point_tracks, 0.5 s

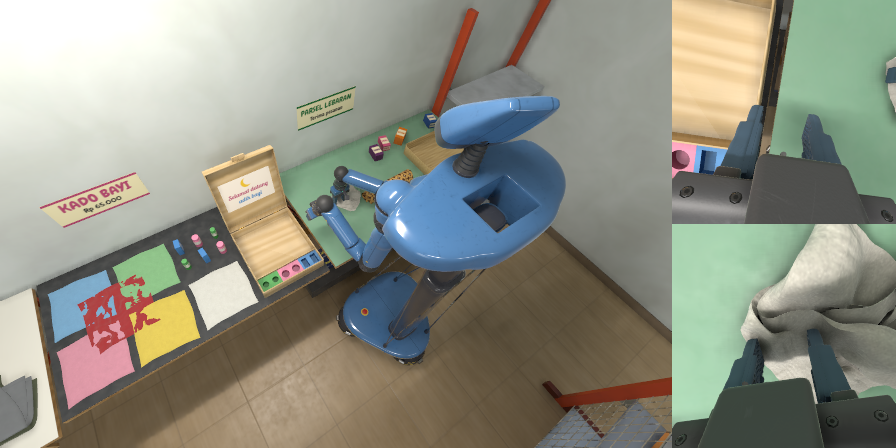R 16 -133 1822, -5 53 84, 84 -43 32, 44. L -110 -42 1572, -28 19 94, 84 -43 33, 40. Base. Camera 2323, 5 -54 -84
0: (339.2, 185.5, 1.721)
1: (333.1, 201.5, 1.812)
2: (342.7, 196.8, 1.833)
10: (317.9, 208.4, 1.459)
11: (317.5, 211.6, 1.582)
12: (306.7, 216.8, 1.562)
base: (0.000, 0.000, 0.000)

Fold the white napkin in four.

0: (339.3, 185.7, 1.725)
1: (333.6, 201.5, 1.816)
2: (342.2, 197.4, 1.835)
10: (317.9, 208.4, 1.459)
11: (317.5, 211.5, 1.582)
12: (306.7, 216.8, 1.562)
